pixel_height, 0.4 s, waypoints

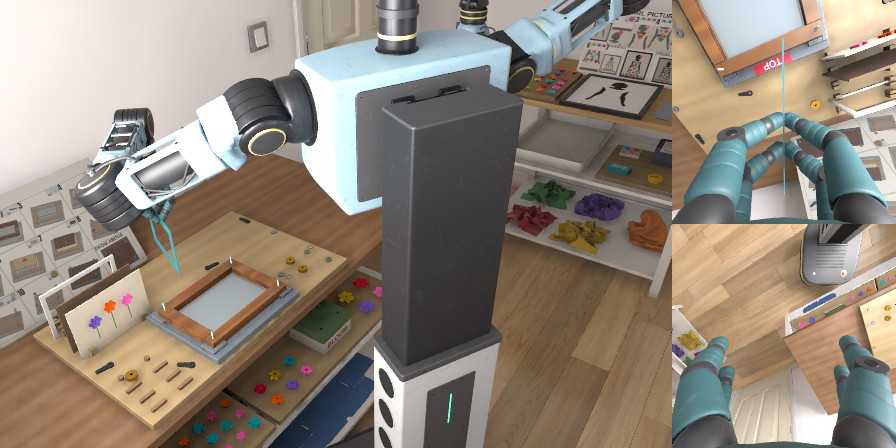R 294 480 1332, 0 100 0, -90 0 -43, 112, tips 19 -66 131, 19 66 131, -19 66 131, -19 -66 131. L -438 690 1114, 0 100 1, -84 0 -54, 0, tips 19 5 130, 19 -6 131, -19 -5 130, -19 6 130. Base. Camera 904, -2 55 83, 100 4 0

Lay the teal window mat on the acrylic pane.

R467079425500500500500t500500500i500500500m500500500r500500500 L165218214500587500500t500482489i500529481m500529481r500472482 B500500500
